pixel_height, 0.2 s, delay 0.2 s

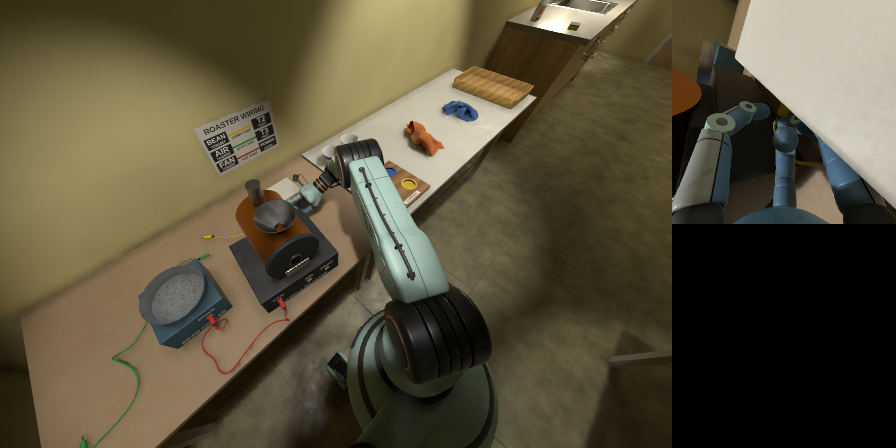R -181 728 562, -73 48 -48, 39 88 27, 17, tips 0 -27 147, 1 0 141, 19 -9 96. Base. Camera 772, 0 82 58, 100 0 0

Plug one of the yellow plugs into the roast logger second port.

R289213045500500500517t500482498i499490499m499500501 B500500500
